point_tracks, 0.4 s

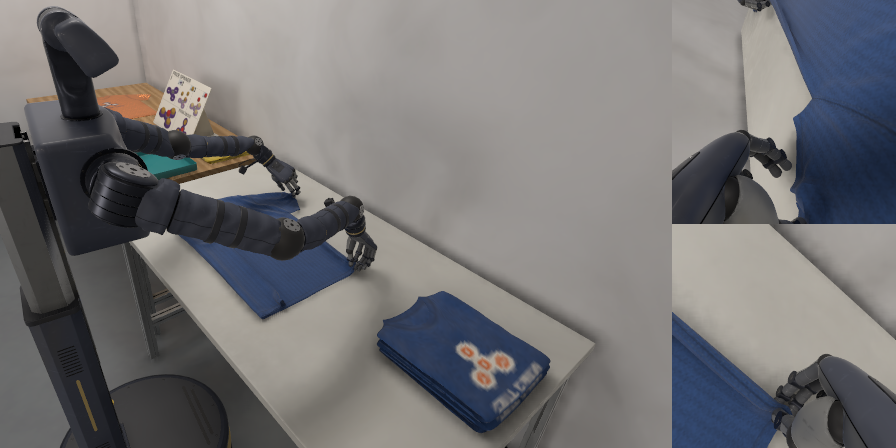R 50 123 1416, -28 90 32, 70 -4 71, 0, tips 18 47 121, 23 59 126, 4 55 124, -12 53 122, -28 54 109. L -185 -130 1796, 25 59 77, -77 -36 52, 51, tips 15 -14 124, 24 -80 126, 7 -80 126, -10 -40 66, -21 -39 60. Base. Camera 876, 5 -85 -52
0: (362.7, 227.9, 1.377)
1: (348.9, 263.2, 1.409)
2: (353.3, 262.5, 1.423)
3: (0.018, 0.047, 0.121)
4: (0.023, 0.059, 0.126)
5: (0.004, 0.055, 0.124)
6: (-0.012, 0.053, 0.122)
7: (-0.028, 0.054, 0.109)
10: (277.3, 169.1, 1.703)
11: (281.3, 187.0, 1.814)
12: (294.4, 192.8, 1.777)
13: (0.015, -0.014, 0.124)
14: (0.024, -0.080, 0.126)
15: (0.007, -0.080, 0.126)
16: (-0.010, -0.040, 0.066)
17: (-0.021, -0.039, 0.060)
base: (0.000, 0.000, 0.000)

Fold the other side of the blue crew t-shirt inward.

0: (362.6, 227.9, 1.377)
1: (348.9, 263.1, 1.409)
2: (353.2, 262.5, 1.423)
3: (0.019, 0.069, 0.109)
4: (0.020, 0.040, 0.117)
5: (0.004, 0.050, 0.121)
10: (278.2, 161.3, 1.691)
11: (277.9, 180.9, 1.801)
12: (294.9, 186.5, 1.765)
13: (0.015, -0.008, 0.124)
14: (0.024, -0.086, 0.126)
15: (0.007, -0.086, 0.126)
16: (-0.010, -0.041, 0.066)
17: (-0.021, -0.039, 0.059)
